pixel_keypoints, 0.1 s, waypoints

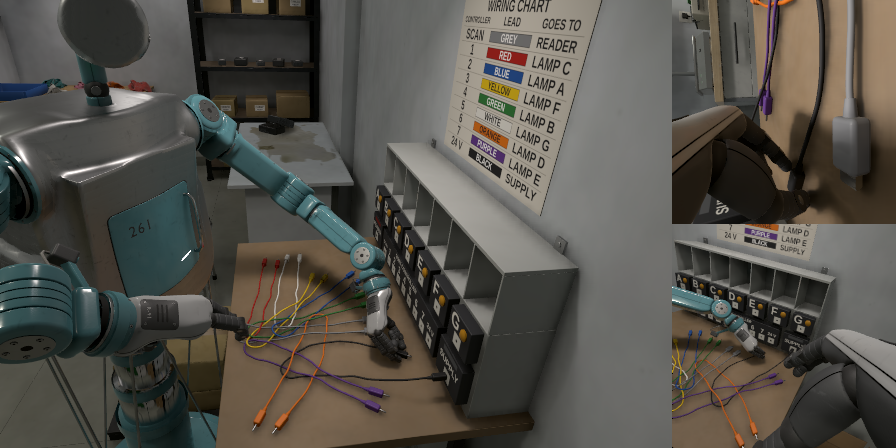R -192 151 561, -9 52 85, 97 -16 19, 96, tips 15 -12 123, 21 106 124, 4 106 125. L 142 286 936, 60 79 12, 38 -41 83, 14, tips 16 -27 124, 15 -67 125, 7 -43 74. Base. Camera 692, 3 -89 -46

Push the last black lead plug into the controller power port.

R336617499313677500401652498t500500500i500500500 L530626500563681497561693503t499496500i500504500m499500500 B500500500
